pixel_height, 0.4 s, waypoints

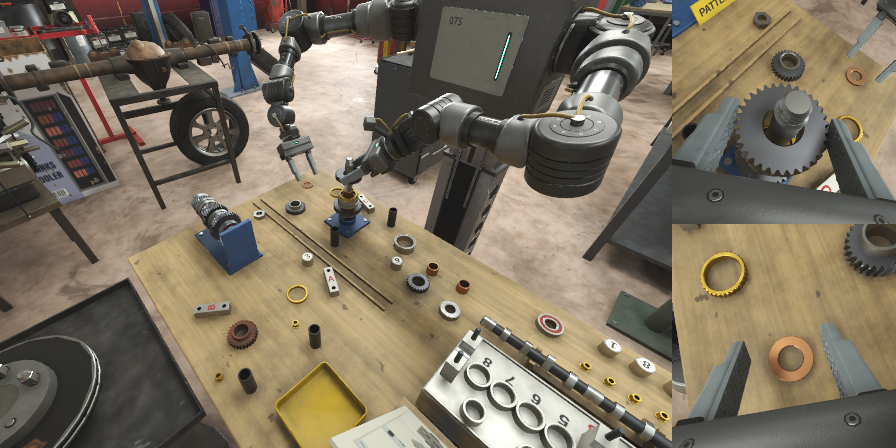R -98 573 897, 39 76 -52, -80 0 -60, 57. L 38 439 697, -71 66 23, 31 0 95, 69. Base. Camera 618, 0 67 75, 100 0 0

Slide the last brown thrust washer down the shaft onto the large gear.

R306181015500500500500 L349183143500500501488 B500500500
